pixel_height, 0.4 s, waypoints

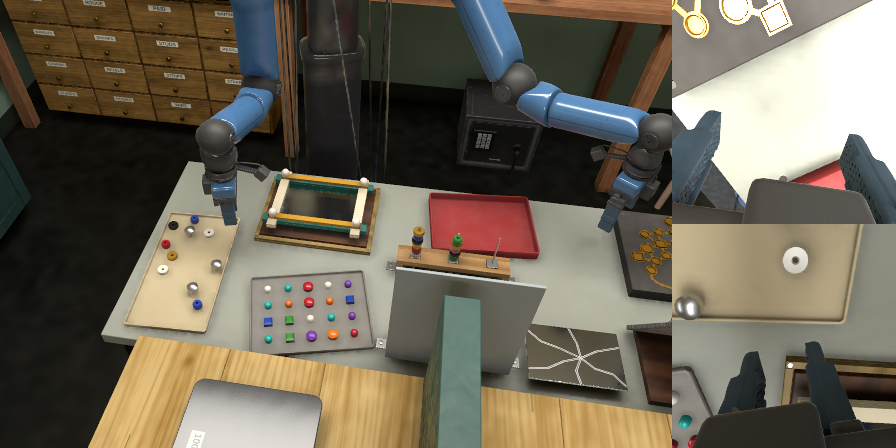R -239 982 946, 1 100 0, -11 0 99, 34. L 627 941 911, 0 100 0, -71 -1 -71, 94. Base. Camera 1078, 0 73 68, 100 0 0

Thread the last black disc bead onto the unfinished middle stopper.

R169212053500524501500 L616212137 B500500500
